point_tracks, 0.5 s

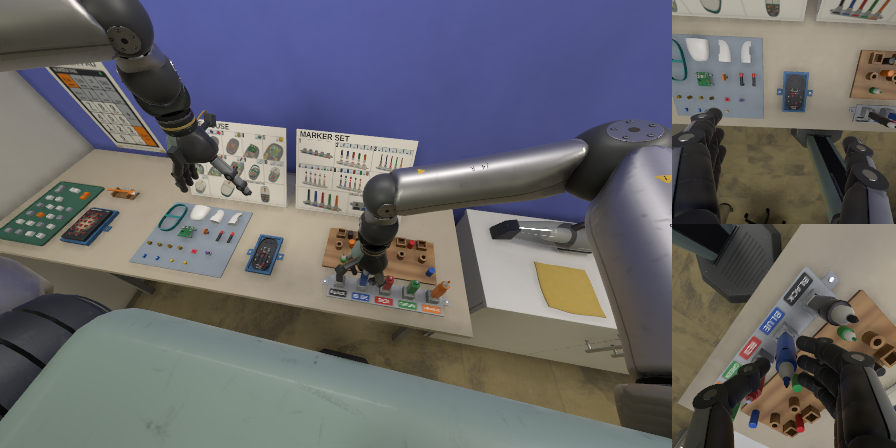R 85 138 628, 1 58 81, -56 -67 49, 29, tips 0 -24 145, 23 22 146, 0 22 146, -23 21 146. L -287 -93 535, 0 58 81, 98 17 -12, 126, tips 0 76 145, 23 -74 147, 0 -74 147, -23 -74 147. Base. Camera 709, 0 -58 -81
0: (370.4, 251.7, 0.531)
1: (370.8, 279.1, 0.617)
2: (359.9, 265.6, 0.640)
3: (0.000, -0.024, 0.145)
4: (0.023, 0.022, 0.146)
5: (0.000, 0.022, 0.146)
6: (-0.023, 0.021, 0.146)
10: (188.6, 139.6, 0.438)
11: (243.5, 188.7, 0.527)
12: (187.6, 179.4, 0.544)
13: (0.000, 0.076, 0.145)
14: (0.023, -0.074, 0.147)
15: (0.000, -0.074, 0.147)
16: (-0.023, -0.074, 0.147)
base: (0.000, 0.000, 0.000)

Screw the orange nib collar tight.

0: (373.7, 241.2, 0.492)
1: (374.5, 272.1, 0.578)
2: (361.3, 257.9, 0.602)
3: (0.000, -0.025, 0.145)
4: (0.023, 0.024, 0.146)
5: (0.000, 0.024, 0.146)
6: (-0.023, 0.023, 0.146)
10: (188.7, 139.5, 0.438)
11: (243.6, 188.6, 0.527)
12: (187.7, 179.4, 0.544)
